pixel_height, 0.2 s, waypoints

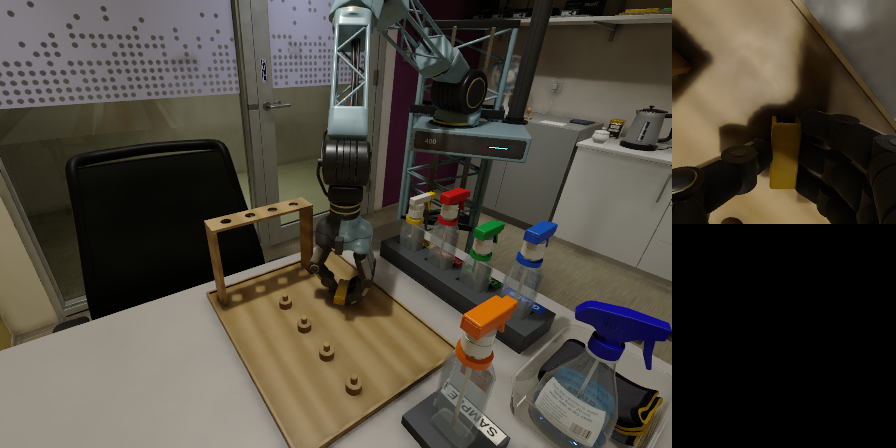R 23 470 603, 0 100 0, 98 0 -19, 19, tips 0 -21 174, 30 22 177, 0 21 177, -30 21 177. Base. Camera 508, 1 47 88, 100 -2 0

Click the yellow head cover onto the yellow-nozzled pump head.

R347267085500500500485t500513495i500493497m500492497r500492497 B500500500
